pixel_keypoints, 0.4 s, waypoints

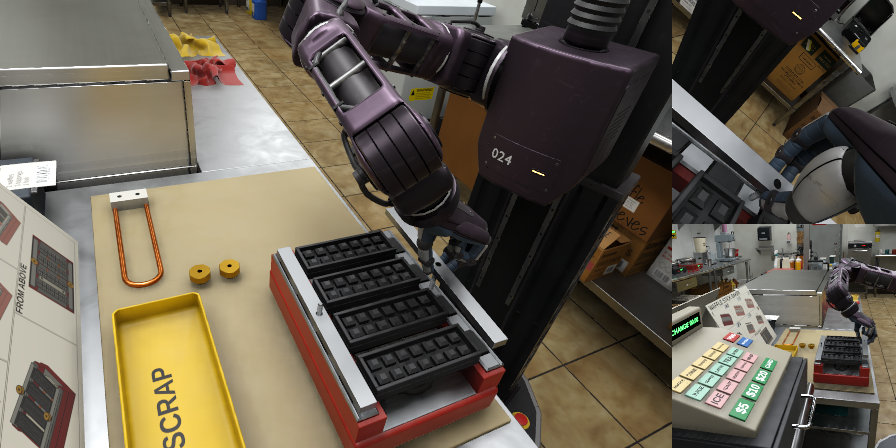R 125 48 555, -7 79 61, 91 -20 36, 13, tips 13 27 105, 19 53 105, 5 53 105, -8 34 48, -18 35 43. Base. Camera 484, 11 -79 -60

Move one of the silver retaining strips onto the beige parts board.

R588381524561511527577512507t502515495i499494498m500493497r500500500l500500500 B501500501
